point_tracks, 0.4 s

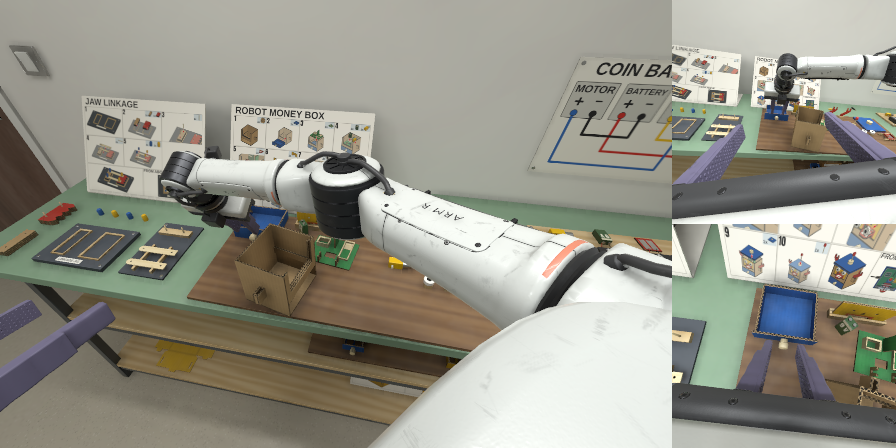R -222 8 733, 10 35 93, 98 13 -16, 38. L -318 105 341, 29 -42 86, 93 -7 -35, 128. Base. Head -39 40. Camera 558, 0 -77 -64
0: (222.7, 206.9, 0.621)
1: (233.9, 224.8, 0.738)
2: (255.9, 227.9, 0.729)
10: (-107.2, 418.1, 0.238)
11: (99.5, 317.2, 0.315)
12: (20.6, 312.5, 0.367)
base: (0.000, 0.000, 0.000)
head: (-0.676, 0.700)

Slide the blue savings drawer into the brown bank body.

10: (10.1, 381.4, 0.277)
11: (174.5, 314.4, 0.357)
12: (93.8, 300.2, 0.409)
